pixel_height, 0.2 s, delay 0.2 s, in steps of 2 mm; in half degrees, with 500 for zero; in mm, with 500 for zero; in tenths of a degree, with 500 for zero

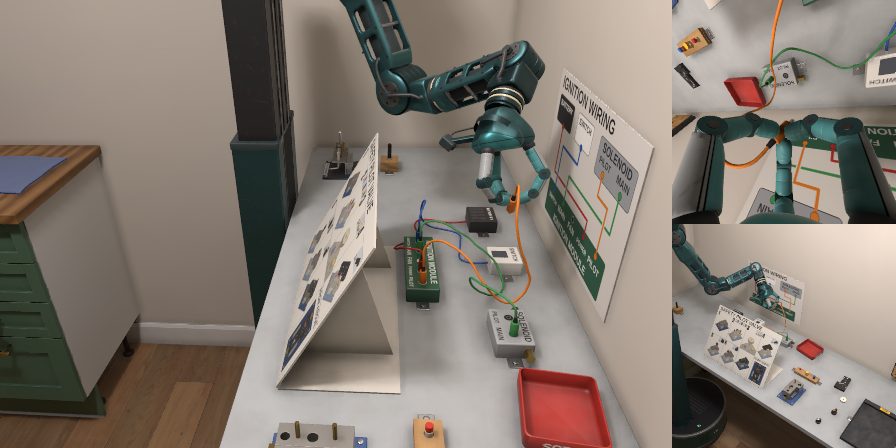R 279 429 794, 12 89 -44, 81 17 57, 10, tips 0 -15 136, 9 5 136, -14 8 137. Base. Camera 1490, -1 50 87, 100 3 0

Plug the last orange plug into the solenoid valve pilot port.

R532218538485506506490t500507495i499500500m510493491 B500500500
